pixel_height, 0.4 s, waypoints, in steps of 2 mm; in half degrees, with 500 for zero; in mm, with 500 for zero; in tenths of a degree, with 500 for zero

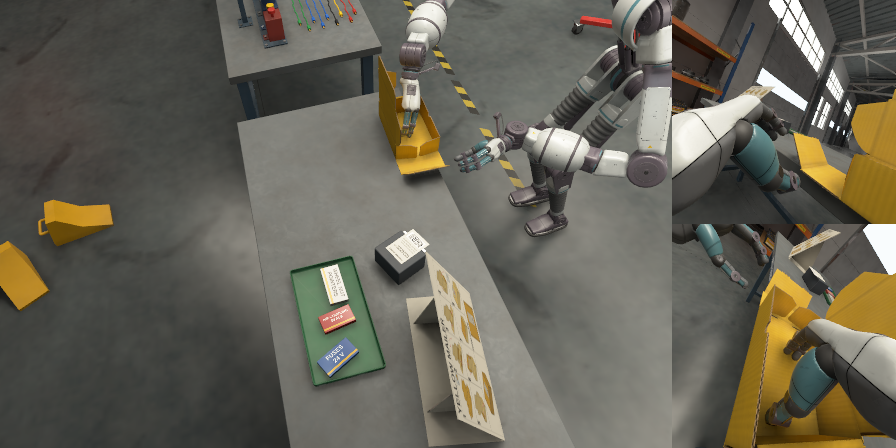R 181 1327 1432, -13 99 0, -10 -1 -99, 102, tips 20 -4 153, 29 120 154, 6 118 154. L 354 1318 1202, -93 31 -17, 2 53 85, 74, tips 21 -11 153, 30 -105 154, 6 -106 154. Base. Camera 2149, -6 81 58, 100 8 0

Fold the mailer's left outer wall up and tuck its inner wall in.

R407124403501500500496t501503501i501498501m500499500 L448168404497502502501t500501500i500500500m500500500 B500500500
